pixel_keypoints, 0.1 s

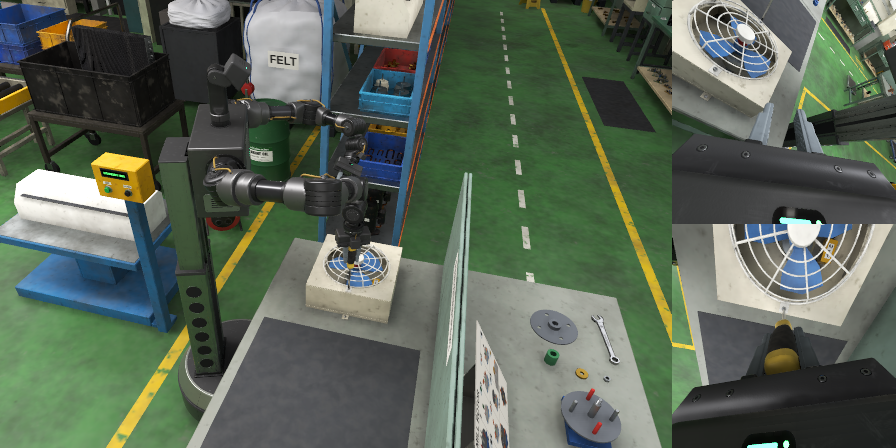R 52 119 1695, -4 80 59, 98 -9 19, 29. L 20 -147 2013, -32 89 -32, -88 -40 -24, 30. Base. Camera 1363, 4 -80 -60

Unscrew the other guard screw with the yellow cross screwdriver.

R516511501512553501517550502 L513408500498441500509449500 B500500500
